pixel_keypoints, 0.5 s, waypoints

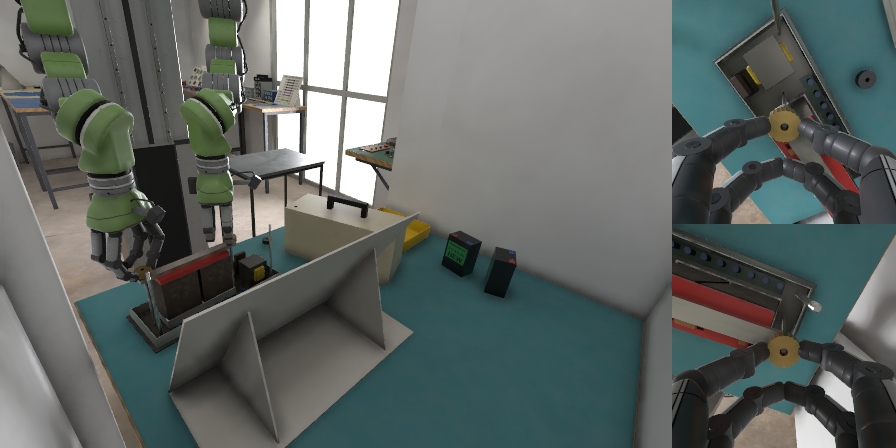R -366 78 581, -7 89 45, -31 41 -86, 20, tips 18 -18 145, 18 18 146, -18 4 141, -18 -5 141. L -252 27 698, -7 89 45, 27 45 -85, 20, tips 18 18 145, 18 -18 145, -18 -5 141, -18 4 141. Base. Camera 494, 7 -89 -45

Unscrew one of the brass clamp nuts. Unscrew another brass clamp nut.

R287470508314552506288568507t500499500i500501500m500501500r500499500 L380437509382522503389508513t500502500i500499500m500499500r500501500 B500500500
